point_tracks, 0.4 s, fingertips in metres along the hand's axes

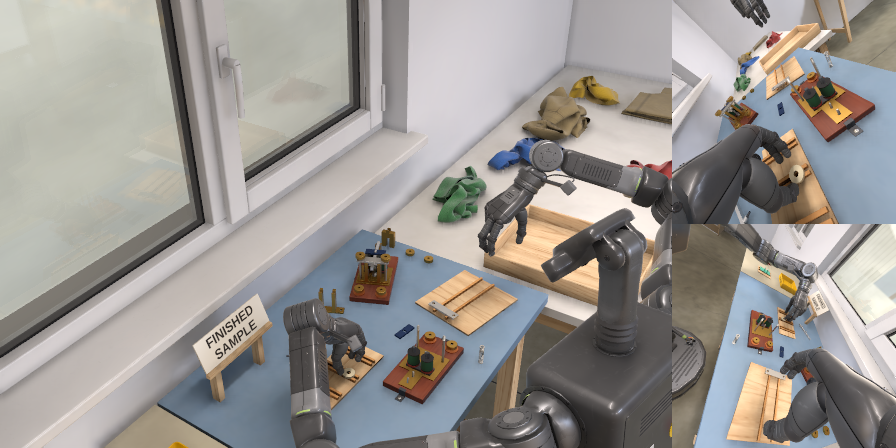R 389 46 1699, 3 84 54, -89 27 -36, 69, tips 15 5 125, 24 88 125, 6 89 125, -10 40 66, -22 39 59. L 26 299 1592, 5 82 57, -59 48 -65, 36, tips 15 -21 124, 24 -72 125, 6 -72 125, -10 -40 66, -21 -39 60. Base. Camera 1167, -4 -84 -54
0: (508.3, 198.6, 1.634)
1: (518.9, 237.8, 1.715)
2: (487.6, 248.5, 1.683)
3 thumb: (0.015, 0.005, 0.125)
4 index: (0.024, 0.088, 0.125)
5 middle: (0.006, 0.089, 0.125)
6 ring: (-0.010, 0.040, 0.066)
7 little: (-0.022, 0.039, 0.059)
10: (344.5, 319.7, 1.525)
11: (339.3, 369.0, 1.574)
12: (354.3, 353.5, 1.611)
13 thumb: (0.015, -0.021, 0.124)
14 index: (0.024, -0.072, 0.125)
15 middle: (0.006, -0.072, 0.125)
16 ring: (-0.010, -0.040, 0.066)
17 little: (-0.021, -0.039, 0.060)
base: (0.000, 0.000, 0.000)

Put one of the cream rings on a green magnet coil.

0: (508.3, 198.6, 1.634)
1: (519.0, 237.7, 1.715)
2: (487.5, 248.5, 1.683)
4 index: (0.023, 0.089, 0.125)
5 middle: (0.006, 0.088, 0.125)
7 little: (-0.021, 0.039, 0.059)
10: (344.9, 328.1, 1.536)
11: (339.6, 376.9, 1.586)
12: (354.6, 361.2, 1.622)
13 thumb: (0.015, -0.022, 0.124)
